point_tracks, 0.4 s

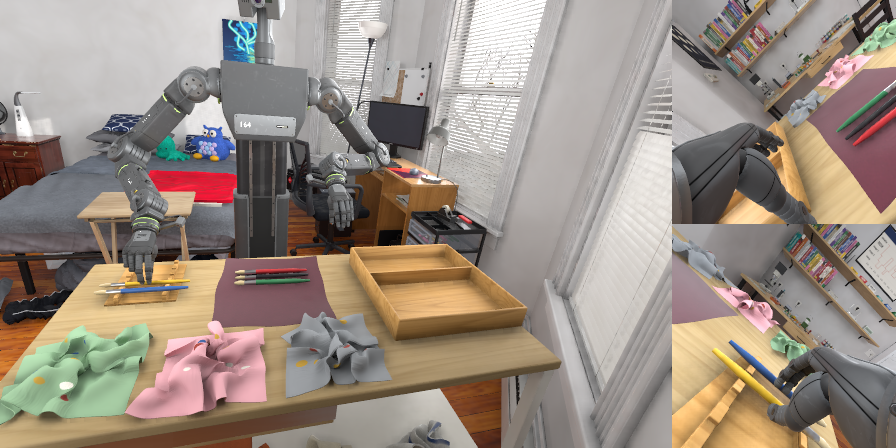R -462 132 822, -1 100 8, 27 8 -96, 20, tips 13 23 104, 20 55 106, 5 56 105, -8 34 56, -18 33 50. L -1 -6 1022, -1 99 13, -26 -12 96, 81, tips 13 10 103, 18 -89 104, 3 -90 105, -11 -90 102, -24 -88 86. Base. Camera 499, 8 -93 -37
0: (144.5, 228.1, 0.813)
1: (148.6, 275.1, 0.841)
2: (144.2, 278.8, 0.803)
3: (0.013, 0.023, 0.104)
4: (0.020, 0.055, 0.106)
5: (0.005, 0.056, 0.105)
6: (-0.008, 0.034, 0.056)
7: (-0.018, 0.033, 0.050)
10: (335.3, 181.5, 1.007)
11: (330.6, 219.3, 1.070)
12: (339.3, 223.3, 0.974)
13: (0.013, 0.010, 0.103)
14: (0.018, -0.089, 0.104)
15: (0.003, -0.090, 0.105)
16: (-0.011, -0.090, 0.102)
17: (-0.024, -0.088, 0.086)
base: (0.000, 0.000, 0.000)

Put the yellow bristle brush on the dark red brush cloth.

0: (143.9, 231.2, 0.815)
1: (147.9, 277.8, 0.844)
2: (143.4, 281.8, 0.805)
7: (-0.018, 0.033, 0.049)
10: (335.4, 181.5, 1.006)
11: (330.6, 219.3, 1.070)
12: (339.3, 223.3, 0.973)
